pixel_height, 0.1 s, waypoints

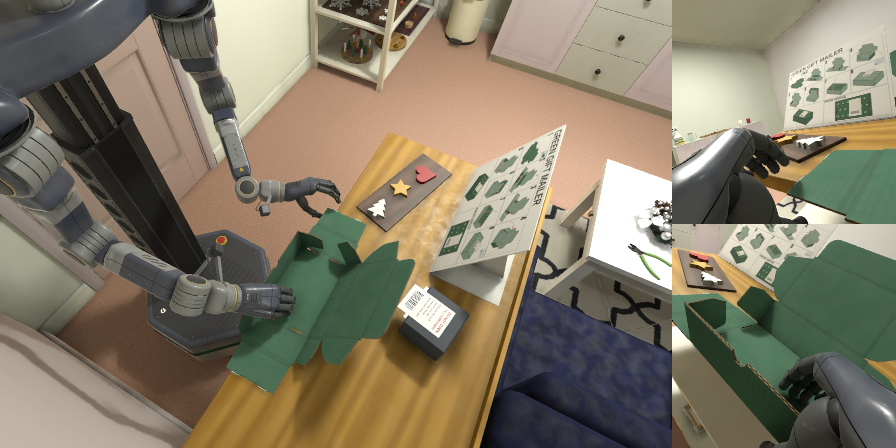R -123 916 370, 17 94 30, 99 -16 -6, 58, tips 15 10 124, 21 83 125, 4 83 126, -13 85 122, -28 87 109. L 9 925 653, 71 68 -17, -69 63 -36, 57, tips 15 -11 124, 21 -83 126, 4 -83 125, -12 -83 121, -27 -85 109. Base. Camera 933, 3 84 54, 100 -3 0

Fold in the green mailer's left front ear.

R272296000504499506499t500501500i500500500m500500500r499498502 L334209006500500501501t500500500i500499500m500500499r500500500l500500500 B500499500
